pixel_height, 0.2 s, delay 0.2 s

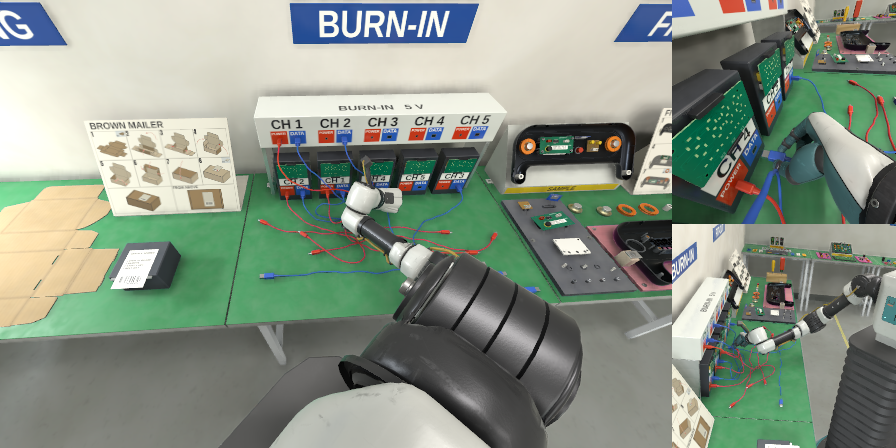R 176 642 667, -4 76 64, 100 0 5, 4, tips 15 33 125, 16 58 126, 7 45 63, -10 43 56, -22 42 51. Base. Head -49 49. Camera 688, 1 76 65, 100 -2 0

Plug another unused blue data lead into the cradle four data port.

R382193046503506500496t501509498i502490497m500499500r500500500l501499501 B500500500
